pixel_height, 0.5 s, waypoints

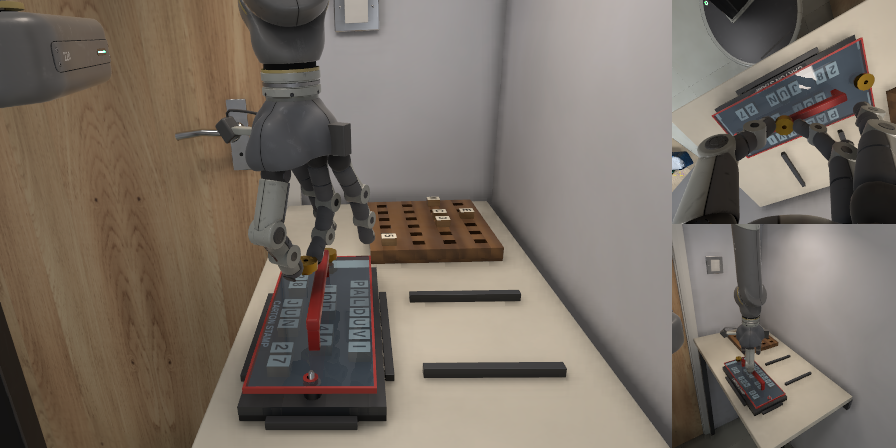R -46 237 523, 0 100 0, 53 0 85, 22, tips 0 -23 175, 30 99 175, 0 22 178, -30 95 176. Camera 354, -1 36 93, 100 4 0

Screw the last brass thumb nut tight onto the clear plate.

R307313105500506500485t500505499i500500500m500493497r500500500
